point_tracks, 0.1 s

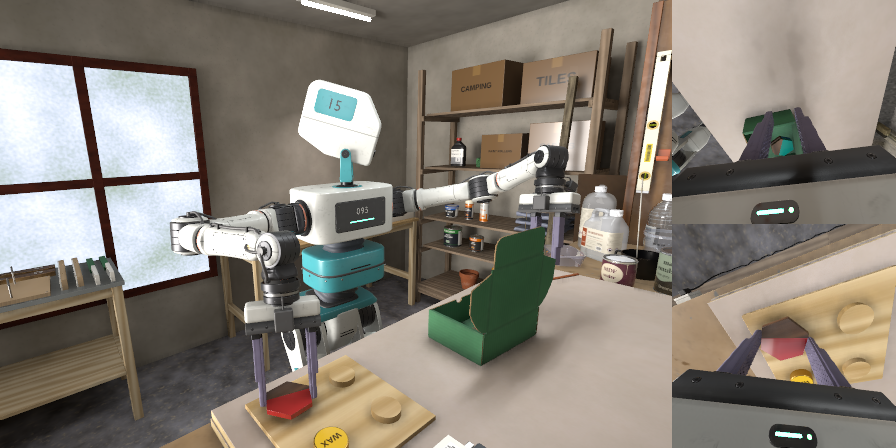R -85 301 637, 7 100 1, 98 -7 19, 77. L 531 89 907, -7 100 -1, 54 3 -84, 38. Base. Camera 502, -3 -98 -22
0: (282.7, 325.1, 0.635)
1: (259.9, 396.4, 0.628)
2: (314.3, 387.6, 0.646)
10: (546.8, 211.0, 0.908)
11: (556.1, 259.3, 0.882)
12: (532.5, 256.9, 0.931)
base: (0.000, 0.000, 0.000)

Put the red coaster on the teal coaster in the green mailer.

0: (287.4, 308.5, 0.633)
1: (267.4, 379.4, 0.626)
2: (316.2, 372.1, 0.643)
